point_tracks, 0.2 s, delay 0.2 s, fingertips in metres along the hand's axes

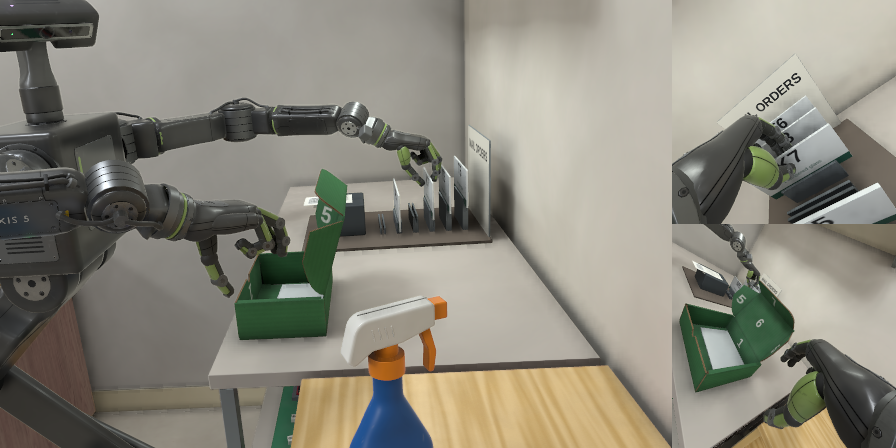R -115 59 835, 35 79 50, 70 -58 42, 76, tips 15 1 124, 24 92 125, 7 92 126, -10 40 66, -21 39 60. L 214 -108 1433, 41 88 25, -91 39 15, 14, tips 15 -32 125, 24 -62 125, 6 -62 125, -10 -40 66, -21 -39 60. Base. Camera 1272, -7 -95 -29
0: (211.5, 195.0, 0.775)
1: (224.4, 287.6, 0.815)
2: (277.1, 244.9, 0.855)
3 thumb: (0.015, 0.001, 0.124)
4 index: (0.024, 0.092, 0.125)
5 middle: (0.007, 0.092, 0.126)
6 ring: (-0.010, 0.040, 0.066)
7 little: (-0.021, 0.039, 0.060)
10: (406.3, 130.6, 1.403)
11: (419.1, 180.0, 1.436)
12: (432.6, 174.2, 1.430)
13 thumb: (0.015, -0.032, 0.125)
14 index: (0.024, -0.062, 0.125)
15 middle: (0.006, -0.062, 0.125)
16 ring: (-0.010, -0.040, 0.066)
17 little: (-0.021, -0.039, 0.060)
base: (0.000, 0.000, 0.000)

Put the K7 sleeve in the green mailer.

0: (211.5, 194.9, 0.775)
1: (224.3, 287.7, 0.815)
2: (277.3, 244.7, 0.855)
7 little: (-0.021, 0.039, 0.059)
10: (406.2, 130.4, 1.402)
11: (420.3, 179.2, 1.434)
12: (431.0, 174.6, 1.431)
13 thumb: (0.015, -0.038, 0.125)
14 index: (0.024, -0.057, 0.125)
15 middle: (0.006, -0.057, 0.125)
16 ring: (-0.010, -0.040, 0.065)
17 little: (-0.021, -0.039, 0.059)
